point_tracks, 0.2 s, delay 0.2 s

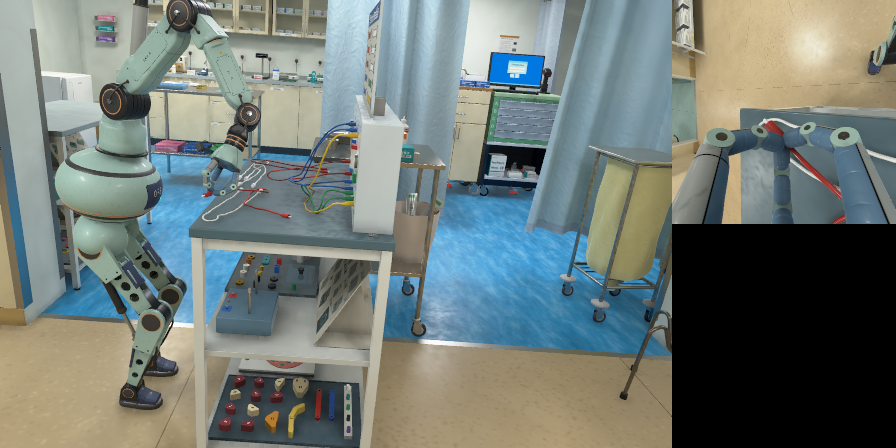R -357 -86 1455, -38 91 -19, 42 35 84, 2, tips 0 -8 129, 9 3 133, -9 2 133. Base. Camera 1336, 7 -94 -33
0: (228.0, 156.0, 1.477)
1: (208.1, 191.3, 1.446)
2: (213.1, 194.4, 1.464)
3: (0.000, -0.008, 0.129)
4: (0.009, 0.003, 0.133)
5: (-0.009, 0.002, 0.133)
base: (0.000, 0.000, 0.000)

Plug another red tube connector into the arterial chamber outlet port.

0: (229.4, 134.5, 1.473)
1: (210.1, 169.4, 1.438)
2: (214.0, 172.5, 1.455)
3: (0.000, -0.007, 0.129)
4: (-0.002, -0.001, 0.125)
5: (0.002, -0.001, 0.126)
